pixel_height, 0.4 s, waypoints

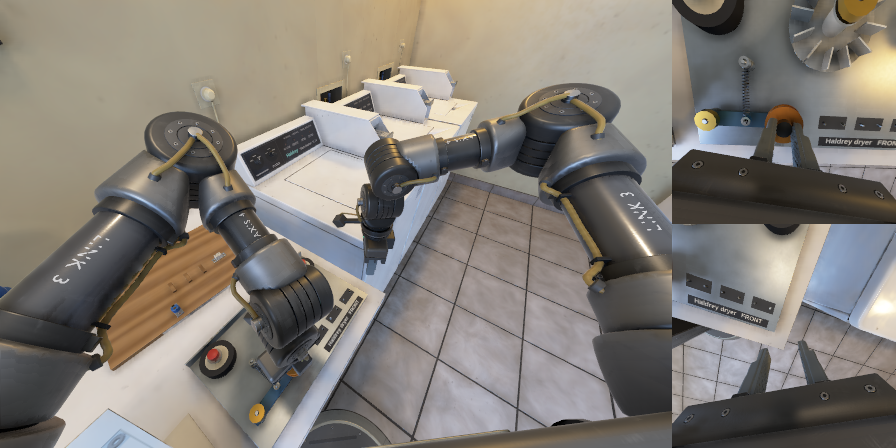R 89 484 356, 0 100 0, 4 0 100, 39. L -94 553 150, -9 99 8, 70 0 72, 21. Base. Camera 612, 0 69 72, 100 0 0

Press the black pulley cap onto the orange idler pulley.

R368262128 L293359050501501500490 B500500500
